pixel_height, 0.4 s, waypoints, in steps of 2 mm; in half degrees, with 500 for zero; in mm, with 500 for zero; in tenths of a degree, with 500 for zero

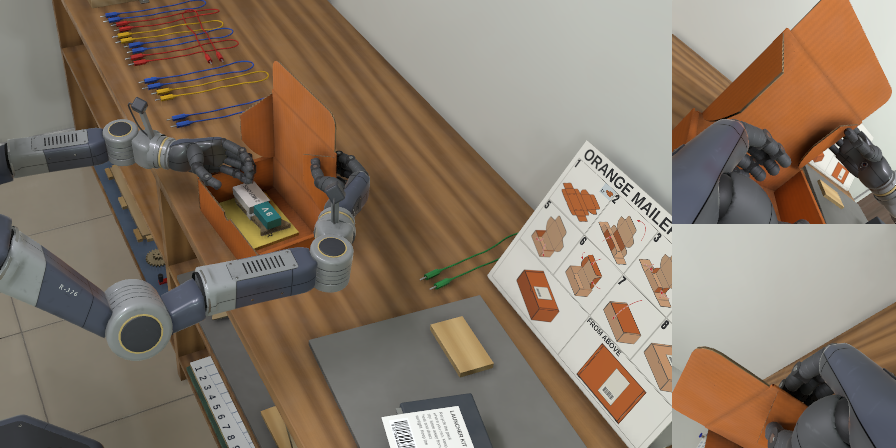R 19 920 1227, -52 0 85, 85 0 52, 15, tips 15 32 123, 21 60 124, 4 63 124, -13 69 121, -27 69 109. L -145 997 1277, 60 6 -80, -80 5 -59, 52, tips 15 -13 124, 21 -80 125, 4 -80 125, -12 -81 121, -25 -84 109. Base. Camera 1925, 3 65 76, 100 -4 0

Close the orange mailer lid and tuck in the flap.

R327159501499501500485t501513497i500490498m500494499r500497500l500499500 L232182456489501499501t500500500m500499500l497500500 B500500500
